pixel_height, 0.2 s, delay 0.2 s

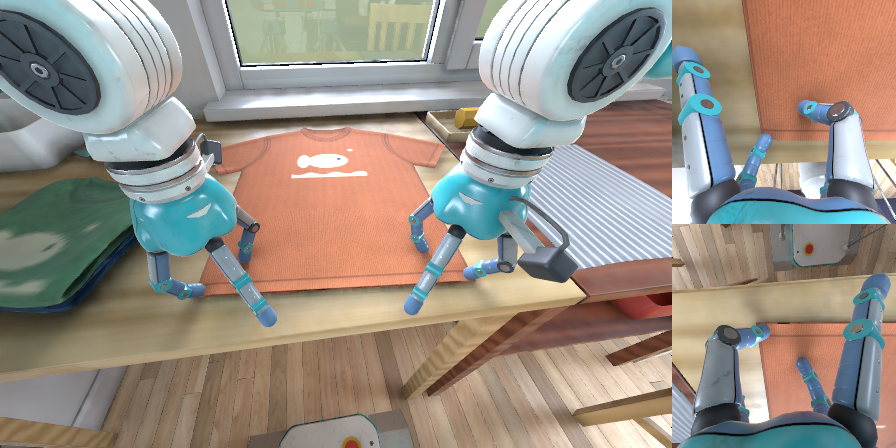R 138 242 183, -1 100 0, -75 0 66, 46, tips 0 -29 123, 92 0 112, 0 30 123, -91 0 113. L -137 242 164, 0 100 0, 66 0 75, 46, tips 0 29 123, 94 0 110, 0 -30 123, -94 0 110. Base. Head -8 45. Camera 255, 0 71 71, 100 0 0

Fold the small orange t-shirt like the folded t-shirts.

R445257011500500500479t500511497i502500498m500485495r497500498 L221270011500500500476t500487496m500518494 E499500
